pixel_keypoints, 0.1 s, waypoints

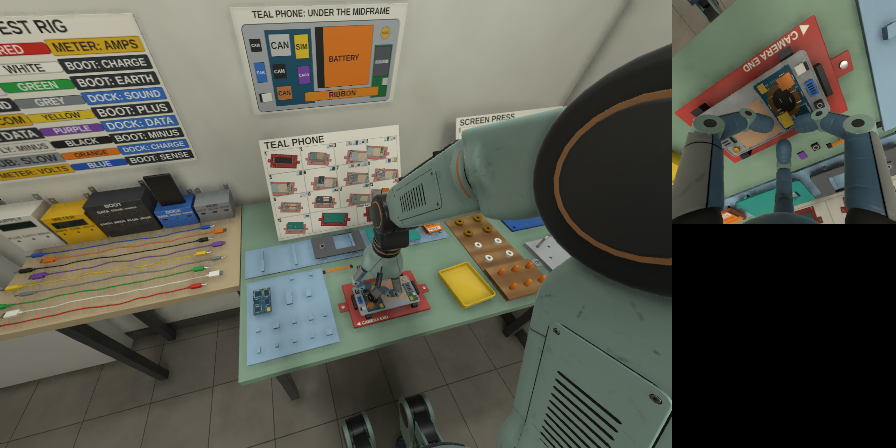R 101 156 629, -3 71 71, -69 -53 50, 25, tips 0 -21 133, 18 10 133, -18 10 133. Base. Head -14 46. Camera 1396, 0 -70 -72

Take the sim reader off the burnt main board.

R545552516543601517533586511t500500500i499500500m500500500 B500500500 E496501
